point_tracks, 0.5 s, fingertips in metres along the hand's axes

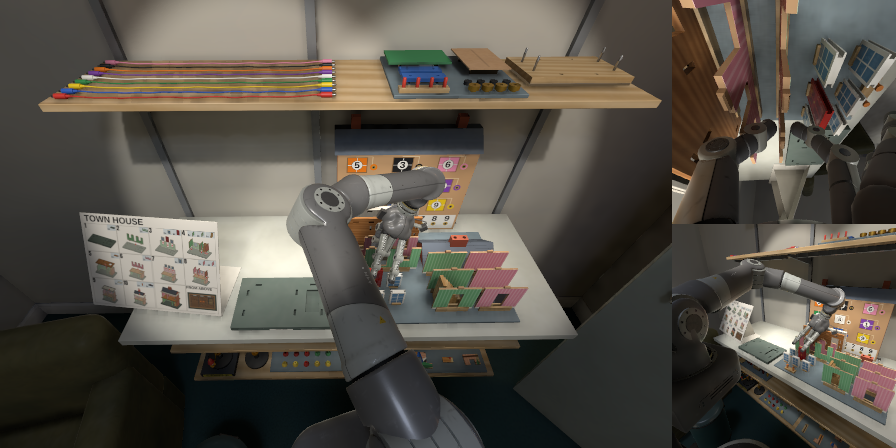R 130 83 1017, -41 70 59, 1 65 -76, 18, tips 0 -22 176, 30 125 157, 0 19 178, -30 125 157. Base. Camera 889, 0 -72 -70
0: (394.3, 222.5, 0.947)
1: (374.5, 244.5, 1.032)
2: (375.8, 252.8, 1.003)
3 thumb: (0.000, -0.022, 0.176)
4 index: (0.030, 0.125, 0.157)
5 middle: (0.000, 0.019, 0.178)
6 ring: (-0.030, 0.125, 0.157)
base: (0.000, 0.000, 0.000)

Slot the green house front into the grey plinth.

0: (394.3, 222.4, 0.947)
1: (374.7, 246.0, 1.026)
2: (375.5, 251.0, 1.009)
3 thumb: (0.000, -0.015, 0.176)
4 index: (0.030, 0.124, 0.157)
5 middle: (0.000, 0.010, 0.178)
